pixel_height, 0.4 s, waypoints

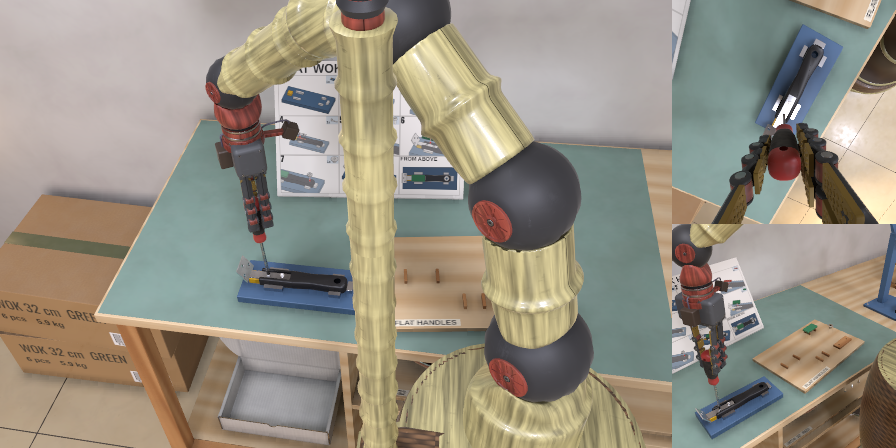R -197 872 933, -1 100 0, 32 0 -95, 31. Camera 1080, -4 70 72, 100 6 0

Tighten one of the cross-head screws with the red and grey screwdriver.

R257213205500599500469
